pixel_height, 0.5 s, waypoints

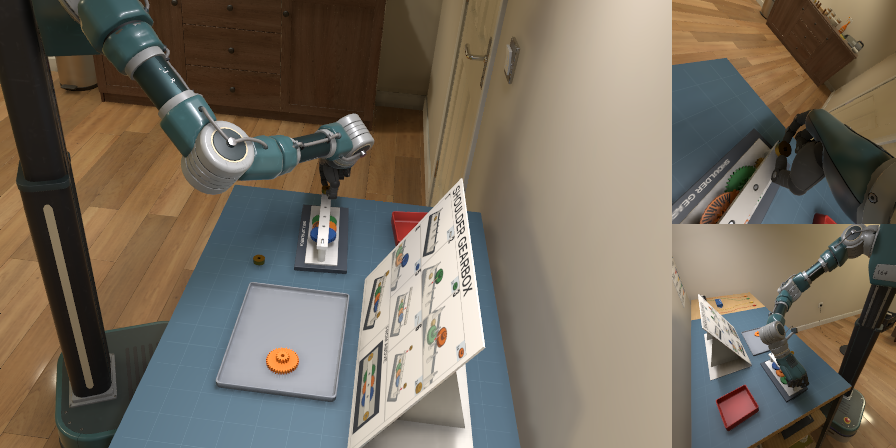R 32 738 1201, 0 100 0, -21 0 98, 10, tips 17 29 107, 20 64 108, 6 45 63, -10 43 56, -22 41 51. Base. Camera 801, 4 57 82, 100 -7 0

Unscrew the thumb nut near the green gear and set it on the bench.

R326192061500390501490t502513494i501486493m500500500r500500500l500500500 B500500500
